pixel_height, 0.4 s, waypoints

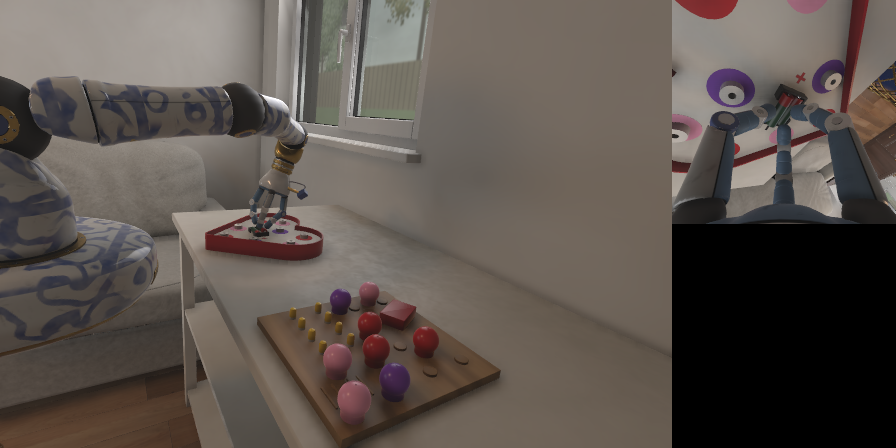R -183 289 980, -29 94 -18, -79 -34 -51, 20, tips 0 -19 147, 15 9 147, -15 9 146. Camera 352, 2 27 96, 100 -8 0

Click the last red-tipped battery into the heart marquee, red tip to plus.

R264223056500500500503t500500500i502501500m498501500
